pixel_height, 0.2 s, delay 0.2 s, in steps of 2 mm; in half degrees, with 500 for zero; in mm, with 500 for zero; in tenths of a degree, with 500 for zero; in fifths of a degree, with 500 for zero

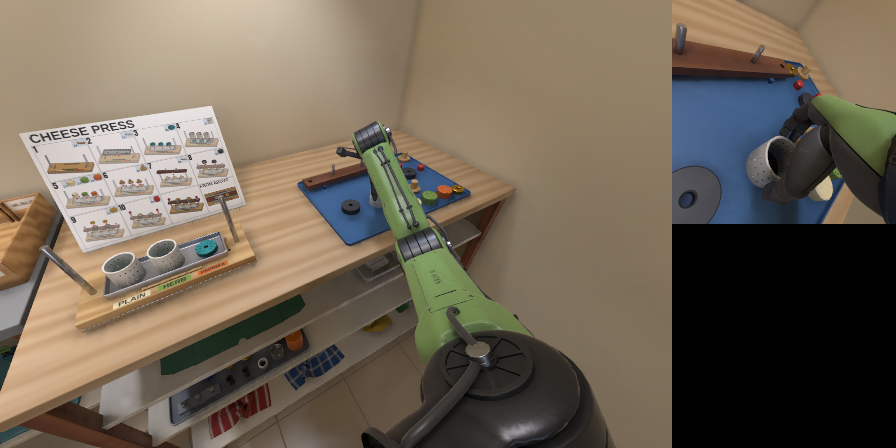R 135 437 660, 11 99 -5, 44 0 90, 66, tips 15 6 124, 24 87 126, 6 88 126, -10 40 66. Base. Head -38 41. Camera 1352, 0 66 75, 100 0 0

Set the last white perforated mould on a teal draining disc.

R379188458500500500488t500507500i500494500m500493500r500500500 E501500
